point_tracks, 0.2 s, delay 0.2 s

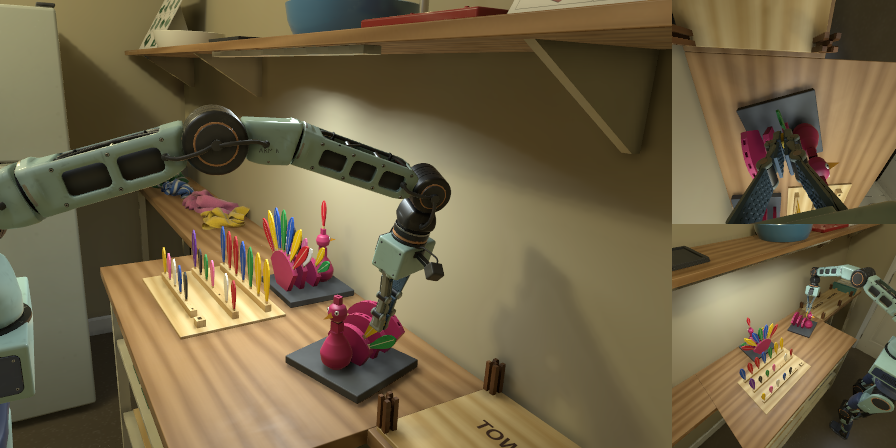R 85 182 1016, -23 86 45, -69 18 -70, 3. Base. Camera 1436, 3 -96 -27
0: (397.8, 266.4, 0.962)
1: (383.6, 316.7, 1.024)
2: (376.0, 320.4, 1.008)
base: (0.000, 0.000, 0.000)

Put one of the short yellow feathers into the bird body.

0: (396.8, 267.3, 0.964)
1: (382.3, 317.7, 1.025)
2: (375.6, 321.0, 1.011)
